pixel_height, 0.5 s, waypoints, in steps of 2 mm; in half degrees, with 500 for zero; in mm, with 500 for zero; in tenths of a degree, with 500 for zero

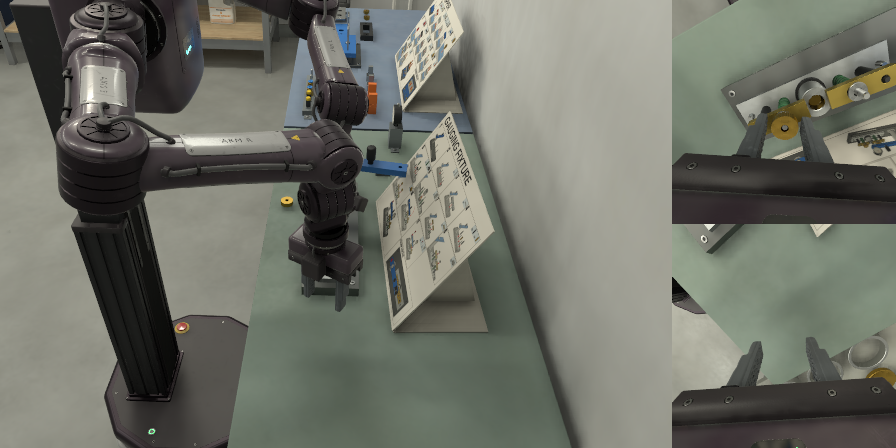R -1 708 665, 0 100 0, 86 0 -51, 50. L 11 777 930, 0 100 0, 50 0 87, 38. Base. Camera 1754, 2 64 77, 100 -3 0

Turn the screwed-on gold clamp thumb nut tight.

R324294524501500500500 L331225489500455500462 B499500500
